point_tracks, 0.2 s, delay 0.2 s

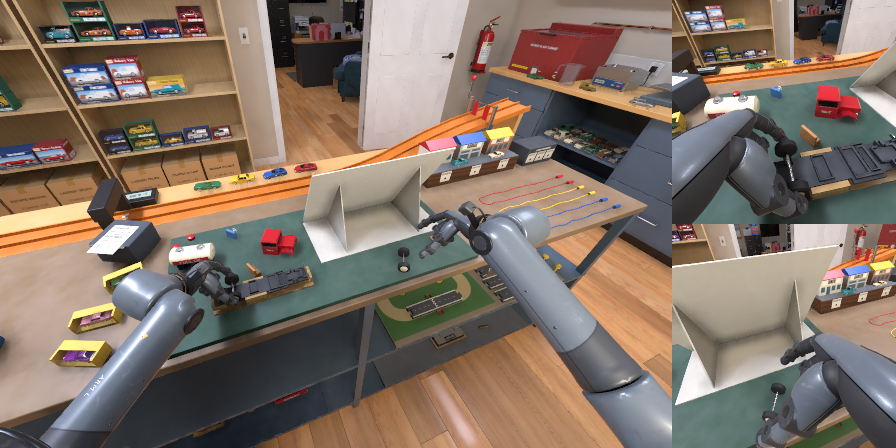R 220 38 685, -62 52 59, 26 -57 78, 59, tips 17 -4 124, 28 97 125, 6 44 75, -13 40 67. L -258 154 672, 49 52 70, 47 52 -71, 45, tips 17 -5 124, 27 -88 125, 6 -44 72, -13 -40 64. Base. Camera 618, 0 -76 -65
0: (468.5, 212.2, 0.615)
1: (424.2, 248.7, 0.655)
2: (424.6, 229.1, 0.716)
3: (0.017, -0.004, 0.124)
4: (0.028, 0.097, 0.125)
5: (0.006, 0.044, 0.075)
6: (-0.013, 0.040, 0.067)
10: (185.4, 266.2, 0.588)
11: (231.0, 296.2, 0.649)
12: (225.7, 277.9, 0.695)
13: (0.017, -0.005, 0.124)
14: (0.027, -0.088, 0.125)
15: (0.006, -0.044, 0.072)
16: (-0.013, -0.040, 0.064)
base: (0.000, 0.000, 0.000)

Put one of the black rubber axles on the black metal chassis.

0: (468.7, 212.3, 0.615)
1: (424.4, 248.9, 0.654)
2: (424.7, 229.1, 0.716)
3: (0.017, -0.005, 0.124)
4: (0.028, 0.098, 0.125)
5: (0.006, 0.044, 0.076)
6: (-0.013, 0.040, 0.068)
10: (185.7, 267.2, 0.589)
11: (231.2, 296.9, 0.650)
12: (225.9, 278.9, 0.696)
14: (0.027, -0.087, 0.125)
